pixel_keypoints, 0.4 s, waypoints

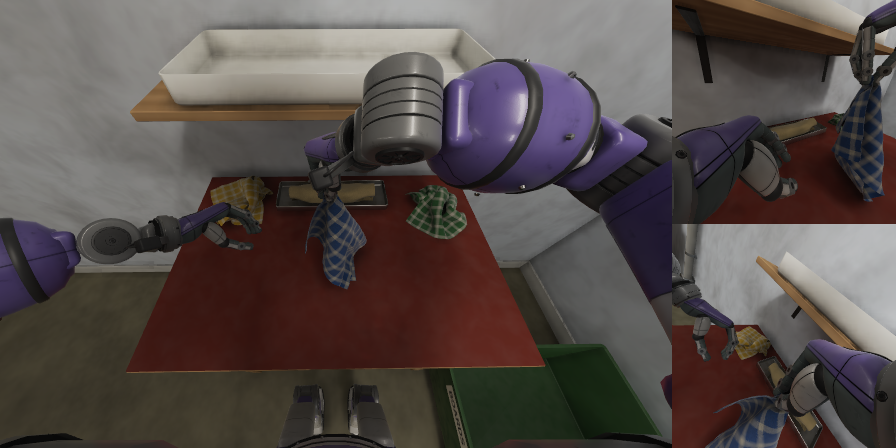R -20 -57 400, -4 54 84, -54 -72 44, 0, tips 13 37 125, 21 48 125, 4 49 126, -12 47 122. L -189 29 498, 63 48 60, -21 86 -47, 25, tips 15 -27 124, 21 -66 125, 4 -67 125, -13 -67 122. Base. Head 0 54. Camera 568, 0 -58 -81

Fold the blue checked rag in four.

R485363500490458497485442506t503512497i499493497m500495498r500500500 L356473473410525478417502472t500500500i500500500m500499500r500500500 B500500500 E500500
